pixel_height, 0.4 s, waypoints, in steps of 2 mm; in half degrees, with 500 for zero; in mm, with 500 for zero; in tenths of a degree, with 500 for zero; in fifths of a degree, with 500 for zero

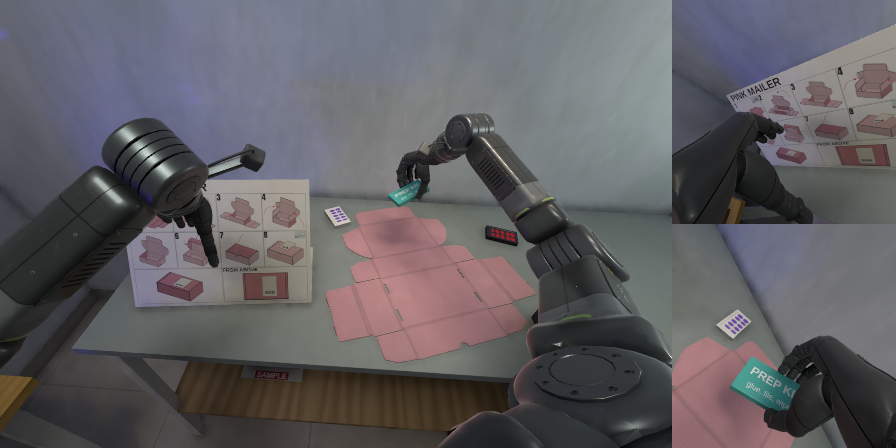R 212 427 643, 0 100 0, -52 0 85, 45, tips 15 13 124, 20 74 125, 4 73 125, -13 72 122, -28 69 109. L -218 344 353, 0 100 0, 53 0 -85, 96, tips 15 12 123, 21 -106 124, 4 -106 125, -13 -107 122, -28 -104 102. Base. Head -32 39. Camera 1393, 2 66 75, 100 -2 0

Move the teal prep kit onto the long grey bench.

R410187483500500501485t500514498i500493499m500496500r500498499l500500500 L205236525500500500500 B464448393
